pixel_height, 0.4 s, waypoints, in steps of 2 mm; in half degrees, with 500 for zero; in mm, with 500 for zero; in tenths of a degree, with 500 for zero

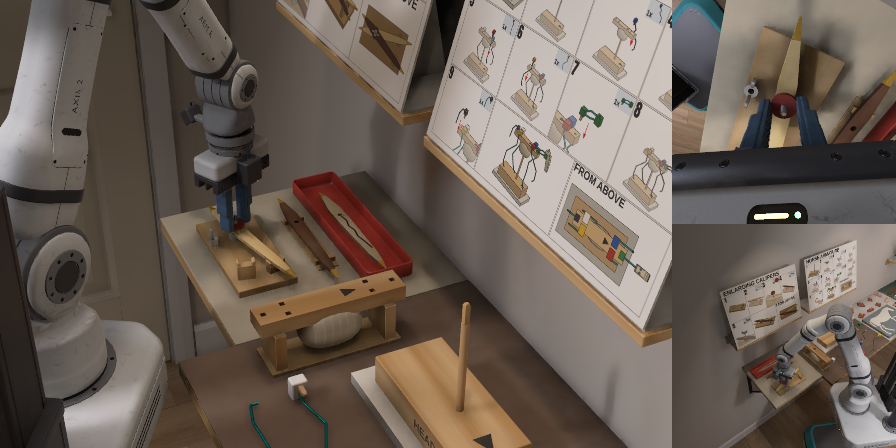R -158 896 1417, 0 100 -1, 63 1 78, 26. Base. Camera 1802, 0 54 84, 100 1 0

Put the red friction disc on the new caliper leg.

R235219451500500500475 B500500500
